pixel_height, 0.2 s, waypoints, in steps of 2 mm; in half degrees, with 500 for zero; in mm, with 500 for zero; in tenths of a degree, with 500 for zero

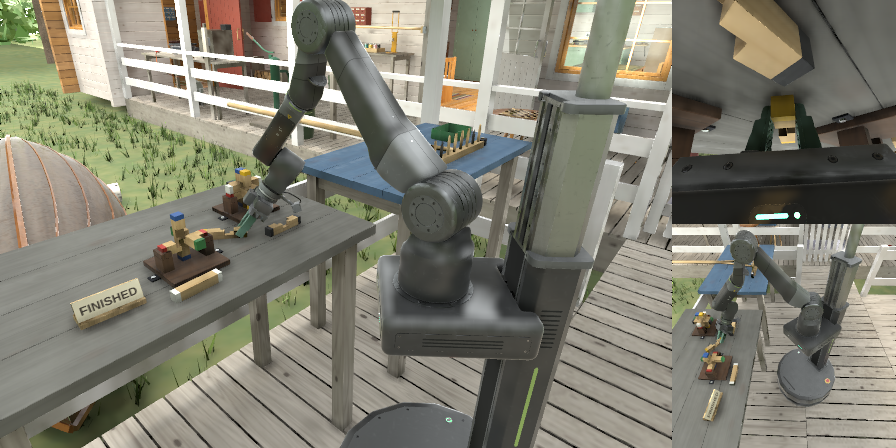R -260 545 1080, -60 79 -10, 17 0 -99, 23. Base. Camera 1404, 0 44 90, 100 0 0

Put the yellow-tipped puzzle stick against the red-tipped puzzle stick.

R240221441498501503477 B500500500
